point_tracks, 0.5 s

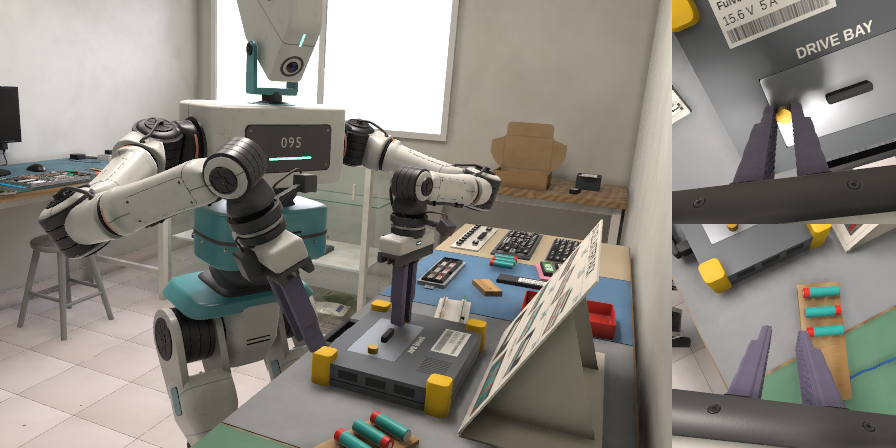R -38 153 831, 32 85 42, 50 22 -84, 28. L 125 178 1161, -5 97 23, -60 16 -79, 17. Base. Camera 492, 5 -97 -23
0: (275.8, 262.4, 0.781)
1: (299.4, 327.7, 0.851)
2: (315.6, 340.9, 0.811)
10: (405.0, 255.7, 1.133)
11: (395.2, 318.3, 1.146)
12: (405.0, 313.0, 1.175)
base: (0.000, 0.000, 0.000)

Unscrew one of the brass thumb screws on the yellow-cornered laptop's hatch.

0: (275.9, 262.3, 0.781)
1: (299.4, 327.7, 0.851)
2: (315.7, 340.9, 0.811)
10: (405.0, 255.7, 1.133)
11: (404.6, 318.7, 1.146)
12: (395.8, 312.6, 1.175)
